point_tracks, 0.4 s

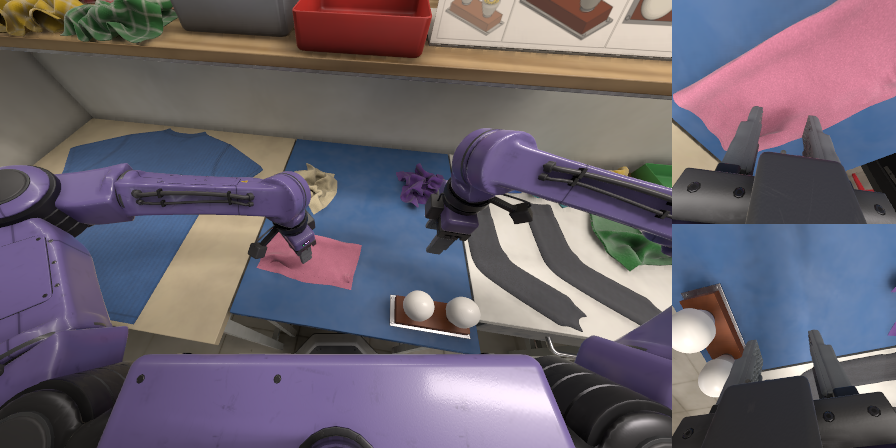R 210 27 478, 0 54 84, 19 -83 53, 50. L -91 65 564, 0 54 84, 63 66 -42, 44. Base. Head 0 57. Camera 566, 0 -54 -84
0: (459.7, 200.6, 0.377)
1: (434.0, 250.1, 0.460)
2: (432.7, 222.0, 0.497)
10: (291.1, 223.2, 0.463)
11: (306.2, 258.2, 0.551)
12: (292.0, 240.2, 0.578)
base: (0.000, 0.000, 0.000)
head: (0.000, 1.001)

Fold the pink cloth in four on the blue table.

0: (459.1, 200.5, 0.377)
1: (433.8, 250.1, 0.460)
2: (432.5, 222.0, 0.497)
10: (308.4, 224.5, 0.458)
11: (323.3, 256.6, 0.550)
12: (303.8, 244.1, 0.569)
base: (0.000, 0.000, 0.001)
head: (0.002, 1.002)
